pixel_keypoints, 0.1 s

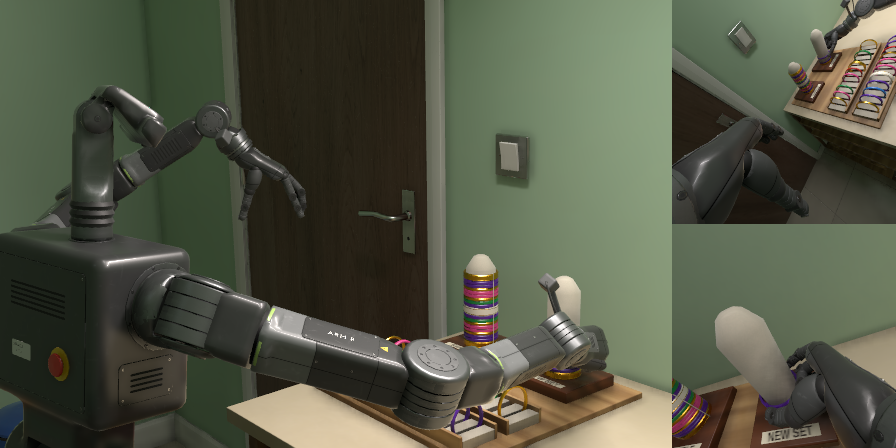R 413 226 1692, -20 34 92, 96 -11 25, 42, tips 15 8 125, 15 85 125, 7 45 62, -10 42 56, -22 41 51. L -131 -22 1910, 4 98 22, -99 6 -9, 96, tips 15 12 123, 21 -106 124, 4 -106 125, -13 -107 122, -28 -104 102. Base. Camera 691, -3 -97 -22

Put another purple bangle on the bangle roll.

R757675503715701504738695502t500506500i500494500m500499501r500500500l501500500 L432395500 B500500500
